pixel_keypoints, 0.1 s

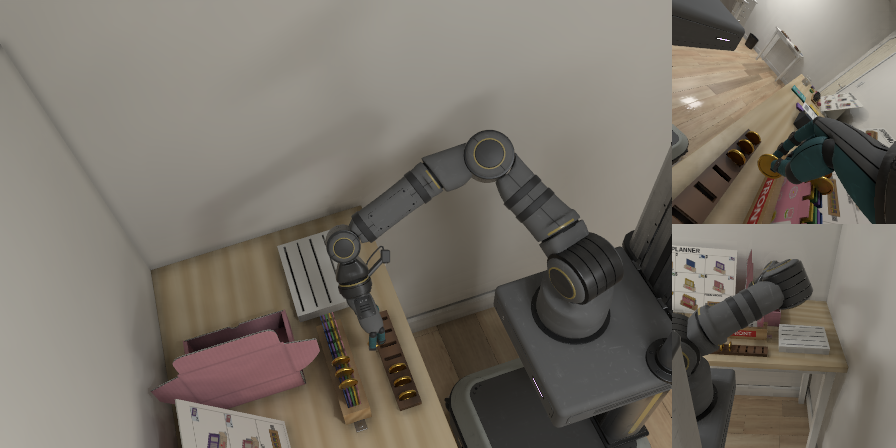R 80 228 1378, 14 63 76, 27 72 -65, 0, tips 13 35 103, 17 46 105, 1 45 104. Base. Camera 2195, -12 -57 -82

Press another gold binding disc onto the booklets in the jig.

R507614471513659472516672471t506533479i498477487m504489494 B500500500
